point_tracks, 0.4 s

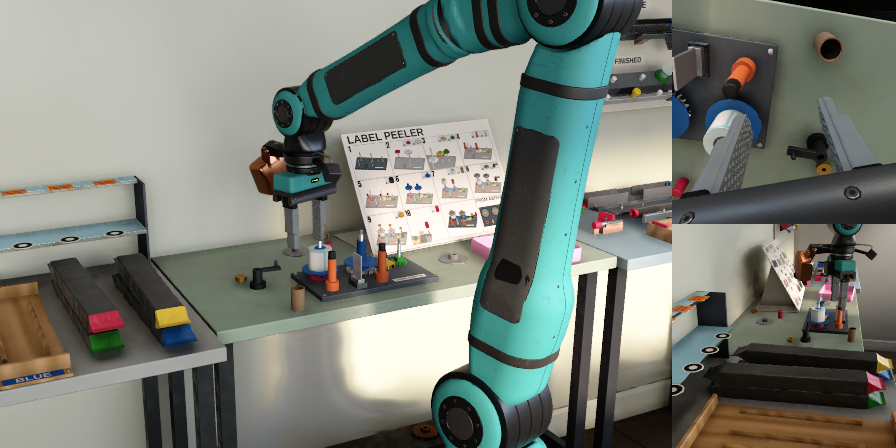R -52 23 1528, 1 96 29, -67 22 -70, 53. Camera 568, -1 -96 -28
0: (303.6, 169.5, 1.493)
1: (319.4, 231.6, 1.554)
2: (290.4, 241.3, 1.502)

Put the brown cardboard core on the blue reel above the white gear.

0: (294.1, 196.4, 1.450)
1: (311.7, 259.7, 1.509)
2: (279.8, 269.9, 1.460)
